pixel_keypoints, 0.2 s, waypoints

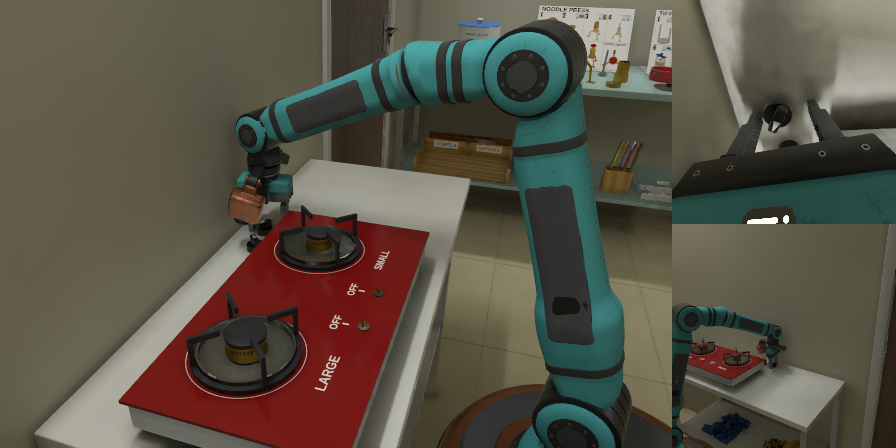R -151 6 1206, 0 88 47, 99 7 -13, 64. Camera 593, 0 -88 -47

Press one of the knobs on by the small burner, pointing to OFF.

R428429501422501498442504502
